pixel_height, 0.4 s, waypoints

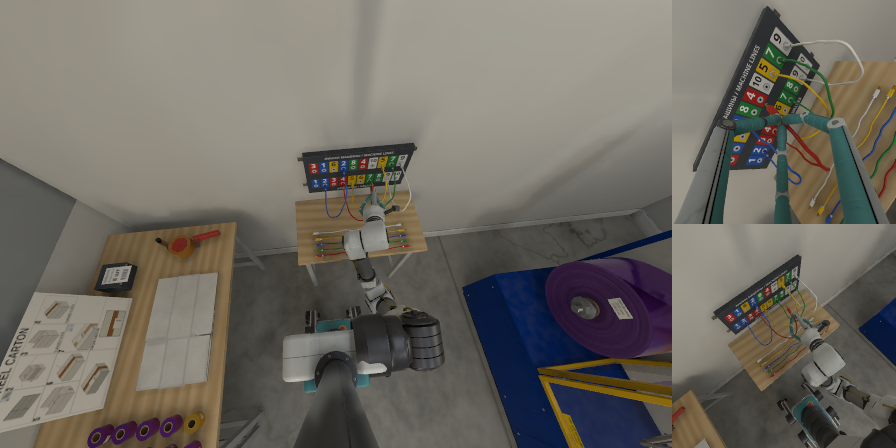R 149 798 521, 10 52 85, 2 85 -53, 4, tips 0 -12 200, 7 -1 196, -6 0 196. Base. Camera 1137, 0 89 45, 100 0 0

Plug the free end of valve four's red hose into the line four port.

R366183301494483508506t500503499i481495492m518495492 B500500500
